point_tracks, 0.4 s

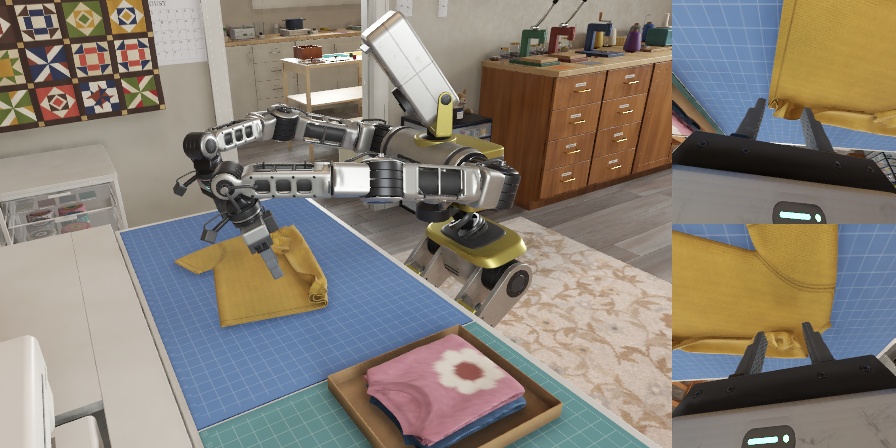R -261 -13 1305, 23 80 55, -65 -29 70, 50. L -128 86 1077, 36 81 47, -27 -39 88, 50. Base. Camera 1395, -3 -91 -42
0: (213.5, 177.3, 1.239)
1: (238.2, 221.9, 1.281)
2: (223.8, 214.0, 1.329)
10: (247.8, 217.7, 1.020)
11: (270.5, 257.1, 1.107)
12: (276.2, 272.7, 1.046)
base: (0.000, 0.000, 0.000)

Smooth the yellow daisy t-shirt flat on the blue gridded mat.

0: (218.9, 176.5, 1.241)
1: (242.3, 221.3, 1.284)
2: (226.6, 213.5, 1.331)
10: (252.0, 216.6, 1.023)
11: (274.3, 256.9, 1.109)
12: (278.6, 272.5, 1.047)
